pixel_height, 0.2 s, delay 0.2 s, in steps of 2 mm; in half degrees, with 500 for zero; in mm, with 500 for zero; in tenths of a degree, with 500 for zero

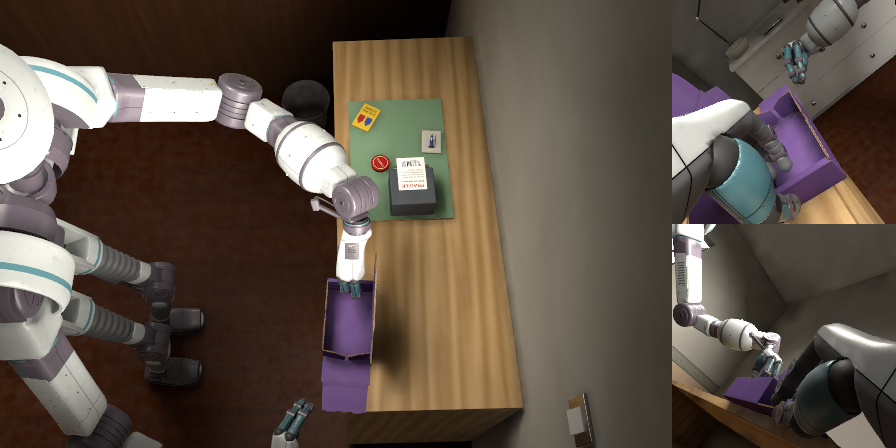R -130 1602 234, 42 28 86, 1 -95 30, 0, tips 21 52 153, 30 64 155, 6 63 153. L -7 1510 542, 8 100 -1, 6 0 100, 30, tips 22 -33 153, 30 -83 154, 6 -84 154. Base. Camera 2393, -3 91 42, 100 3 0

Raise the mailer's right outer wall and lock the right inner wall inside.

R303407396t500502499i500498499m500501501 L351281427500501499501t500500500i500500500m500500500 B500500500
